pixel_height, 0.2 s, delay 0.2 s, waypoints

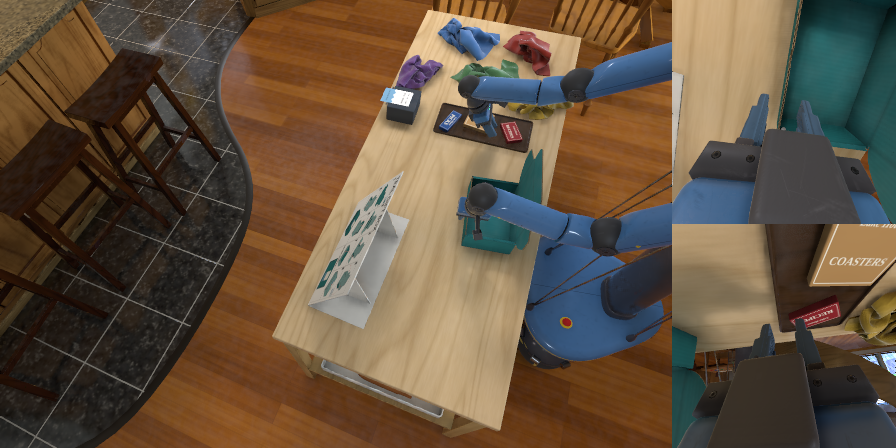R 492 1216 1065, 52 85 -10, 23 -3 97, 30. L 346 1194 687, 7 95 29, 97 0 -25, 40. Base. Camera 1296, -6 87 49, 100 7 0

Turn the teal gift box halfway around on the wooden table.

R491129080500500501500 L468215095500499500500 B500500500
